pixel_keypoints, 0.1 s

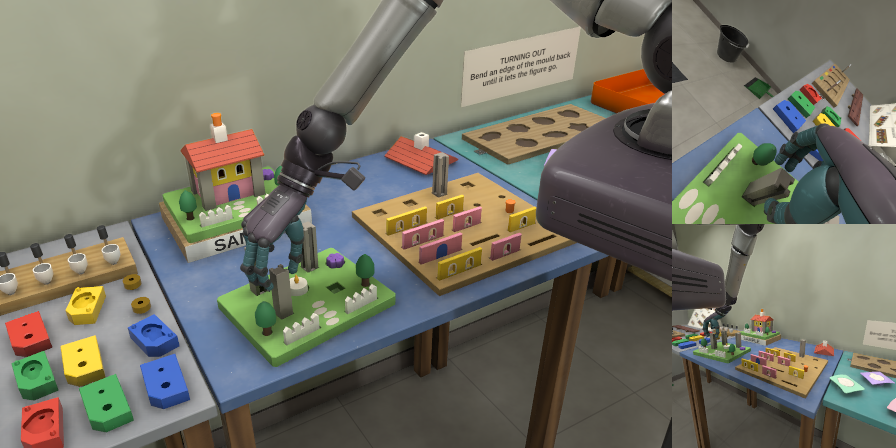R -91 78 995, 3 85 52, -74 37 -56, 39, tips 15 20 124, 24 74 125, 7 74 125, -10 40 64, -21 38 58. Base. Camera 671, -4 -85 -52

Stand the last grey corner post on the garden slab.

R437457492459544493426569491t500500500i500501500m500500500r500500501l500500501 B500500500
